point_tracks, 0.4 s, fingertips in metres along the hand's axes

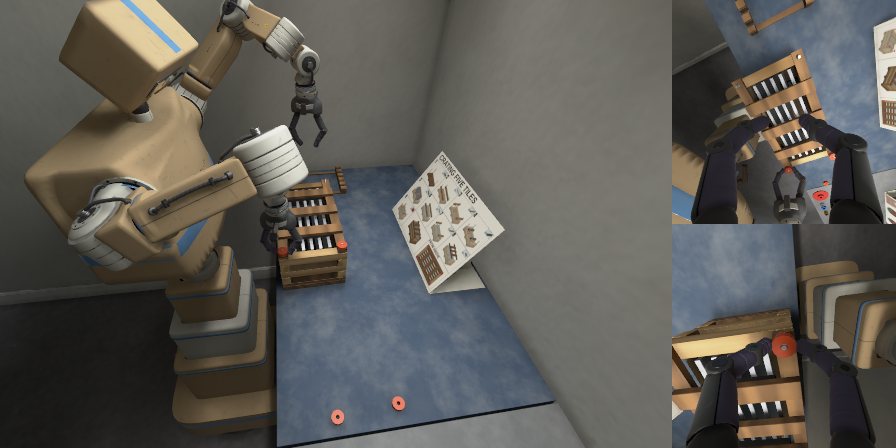R -151 74 873, -2 74 67, -100 -3 0, 25, tips 0 -21 146, 0 21 146. L -88 -260 979, -2 74 67, 98 15 -14, 34, tips 0 26 146, 0 -25 146. Base. Camera 821, 2 -74 -68
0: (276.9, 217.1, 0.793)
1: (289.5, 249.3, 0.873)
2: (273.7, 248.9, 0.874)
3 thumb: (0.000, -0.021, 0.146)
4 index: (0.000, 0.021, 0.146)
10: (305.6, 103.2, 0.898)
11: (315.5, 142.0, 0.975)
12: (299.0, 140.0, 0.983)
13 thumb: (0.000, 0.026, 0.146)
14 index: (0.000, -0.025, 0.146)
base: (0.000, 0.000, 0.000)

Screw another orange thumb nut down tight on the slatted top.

0: (276.8, 217.1, 0.792)
1: (284.3, 252.1, 0.864)
2: (279.0, 245.9, 0.881)
3 thumb: (0.000, -0.011, 0.143)
4 index: (0.000, 0.008, 0.142)
13 thumb: (0.000, 0.025, 0.145)
